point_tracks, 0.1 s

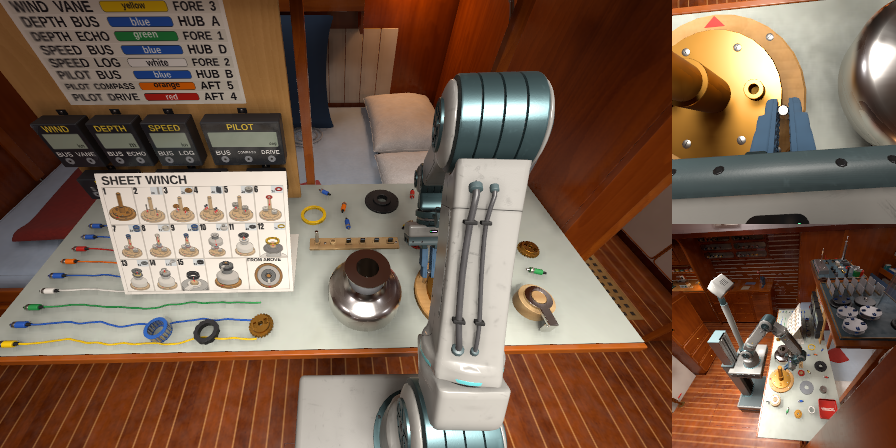R 223 116 689, 1 98 20, -100 2 -2, 9. Base. Head -1 47. Camera 647, 0 -68 -73
0: (429.4, 222.4, 0.665)
1: (432.7, 270.8, 0.689)
2: (420.9, 271.1, 0.689)
base: (0.000, 0.000, 0.000)
head: (-0.014, 0.823)

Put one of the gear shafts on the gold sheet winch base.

0: (437.1, 217.2, 0.640)
1: (438.3, 267.6, 0.664)
2: (429.8, 267.7, 0.664)
